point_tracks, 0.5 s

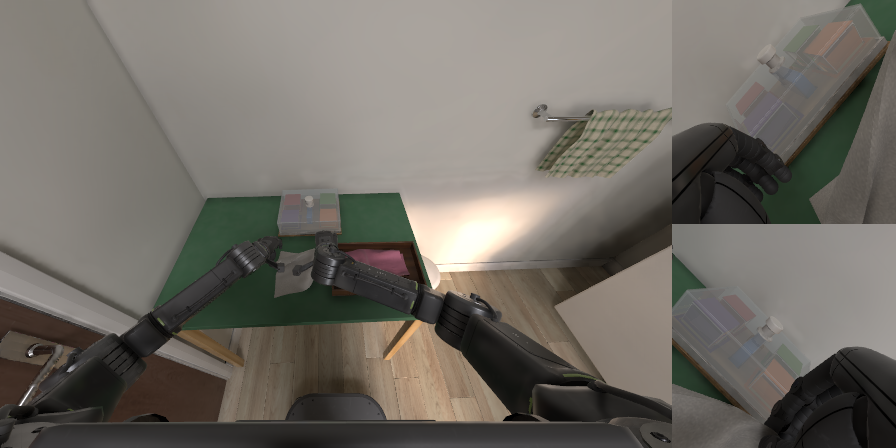R -42 77 709, 0 39 92, -11 -91 39, 0, tips 15 33 102, 18 44 104, 6 39 106, -10 38 102, -24 40 92. L -199 105 744, -3 55 83, -12 83 -55, 55, tips 12 -5 104, 18 -73 106, 3 -73 105, -11 -73 102, -23 -75 92. Base. Head 0 49. Camera 719, 0 -66 -75
0: (319.4, 234.2, 0.598)
1: (322.0, 250.4, 0.705)
2: (321.5, 244.4, 0.712)
3: (0.015, 0.033, 0.102)
4: (0.018, 0.044, 0.104)
5: (0.006, 0.039, 0.106)
6: (-0.010, 0.038, 0.102)
7: (-0.024, 0.040, 0.092)
10: (267.0, 236.3, 0.644)
11: (272.1, 265.0, 0.723)
12: (278.1, 244.6, 0.765)
13: (0.012, -0.005, 0.104)
14: (0.018, -0.073, 0.106)
15: (0.003, -0.073, 0.105)
16: (-0.011, -0.073, 0.102)
17: (-0.023, -0.075, 0.092)
base: (0.000, 0.000, 0.000)
head: (-0.001, 0.851)

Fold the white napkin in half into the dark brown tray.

3: (0.015, 0.046, 0.097)
4: (0.017, 0.038, 0.101)
5: (0.004, 0.032, 0.102)
7: (-0.023, 0.040, 0.092)
10: (272.1, 236.9, 0.661)
11: (276.0, 266.6, 0.734)
12: (282.3, 247.0, 0.779)
16: (-0.011, -0.072, 0.102)
